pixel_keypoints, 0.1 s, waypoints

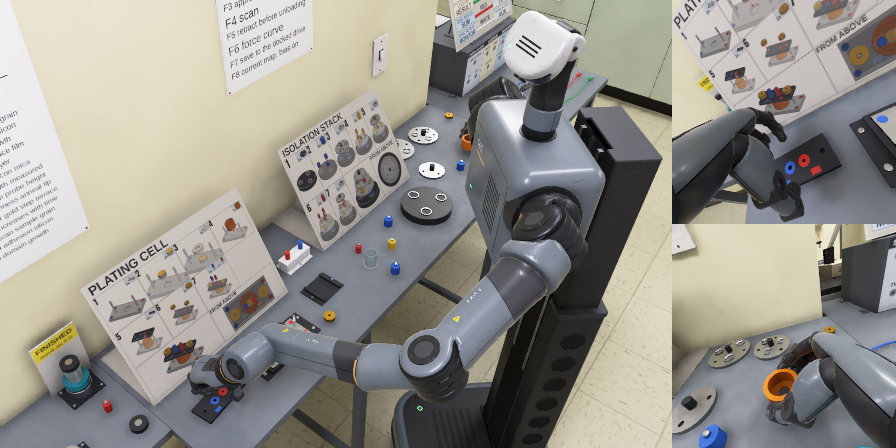R 433 -272 2000, -68 71 16, -46 -59 66, 43, tips 16 15 124, 26 74 125, 6 76 124, -13 42 57. L -251 350 1303, -2 75 67, 90 30 -31, 38, tips 17 -9 115, 27 -84 116, 6 -44 74, -13 -40 67. Base. Camera 1167, 0 -75 -67

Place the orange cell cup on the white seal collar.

R649330480631382477619371471t502514498i499493499m500493498r500499501 L374694500392753500371739499t500499499i500500500m500500500r500500500
